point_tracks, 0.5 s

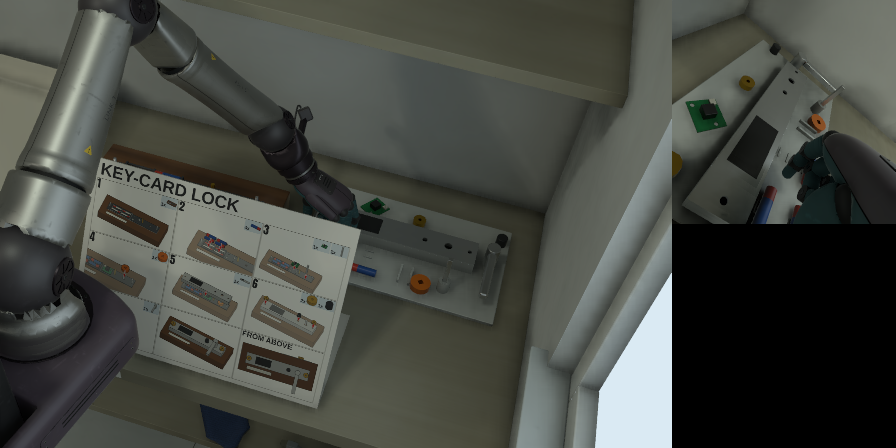R -12 5 1485, -9 68 73, 95 27 -14, 38, tips 15 10 124, 15 83 125, 6 43 74, -10 40 66, -22 39 60. Base. Camera 1938, 9 -68 -73
0: (334.3, 177.9, 1.397)
1: (313.1, 221.4, 1.489)
2: (343.5, 230.2, 1.481)
3: (0.015, 0.010, 0.124)
4: (0.015, 0.083, 0.125)
5: (0.006, 0.043, 0.074)
6: (-0.010, 0.040, 0.066)
7: (-0.022, 0.039, 0.060)
base: (0.000, 0.000, 0.000)

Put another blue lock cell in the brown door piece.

0: (333.0, 188.2, 1.415)
1: (312.0, 230.5, 1.507)
2: (342.3, 239.5, 1.498)
7: (-0.021, 0.039, 0.060)
